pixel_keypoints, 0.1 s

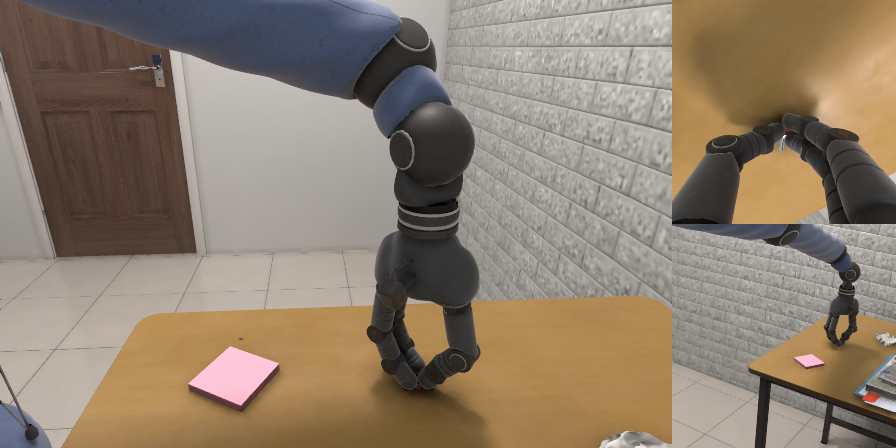R 98 169 505, 4 92 38, -78 -21 59, 0, tips 0 -10 176, 15 7 177, -15 13 178. Camera 370, 0 -93 -38

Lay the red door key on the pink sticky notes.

R585570493t500508497i500497499m500493497
